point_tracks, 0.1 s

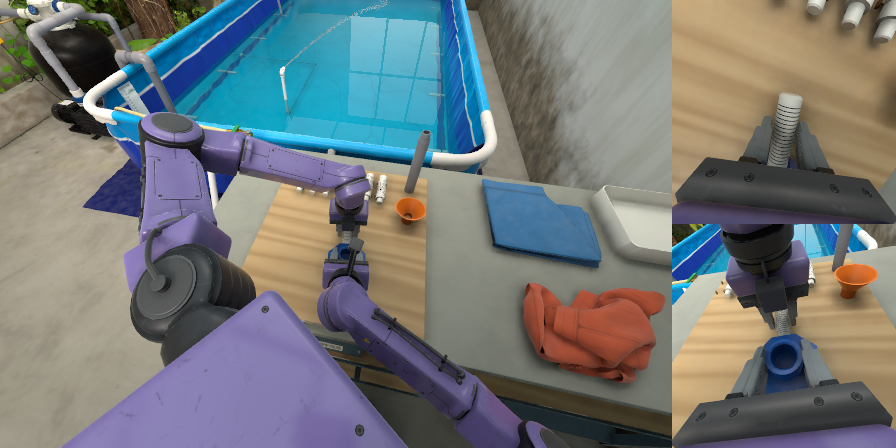R 27 76 674, 6 -33 94, 100 6 -4, 47. L 33 20 772, 1 51 86, 100 5 -4, 34. Base. Head 47 53. Camera 677, 0 -61 -80
0: (344.5, 279.6, 0.561)
1: (332.4, 253.1, 0.676)
2: (359.4, 254.7, 0.673)
10: (348.1, 205.9, 0.669)
11: (356.5, 230.5, 0.771)
12: (337.2, 229.5, 0.773)
base: (0.000, 0.000, 0.000)
head: (0.824, 0.920)

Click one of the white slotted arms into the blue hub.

0: (344.5, 279.8, 0.560)
1: (330.8, 253.1, 0.675)
2: (361.0, 254.9, 0.672)
10: (348.0, 202.4, 0.663)
11: (357.7, 227.8, 0.765)
12: (335.8, 226.7, 0.767)
base: (0.000, 0.000, -0.001)
head: (0.823, 0.919)
